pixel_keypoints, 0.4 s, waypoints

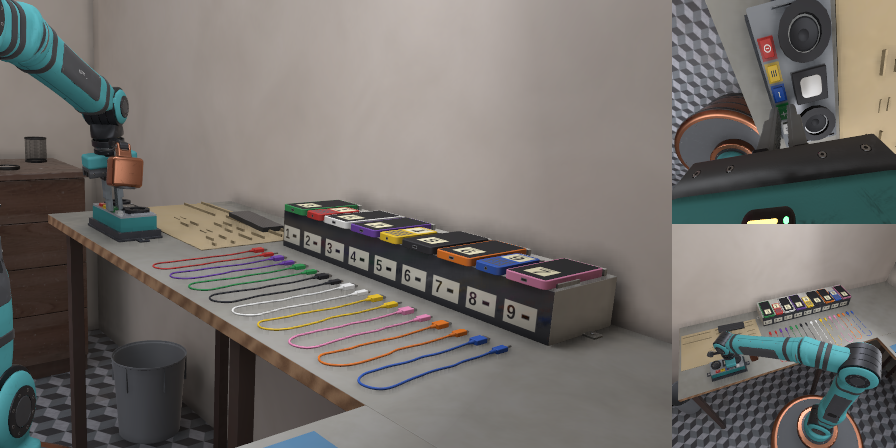R -505 -44 1551, -1 95 31, 79 -18 59, 11. Camera 360, 5 -98 -20

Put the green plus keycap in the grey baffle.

R275394502274472501284470497
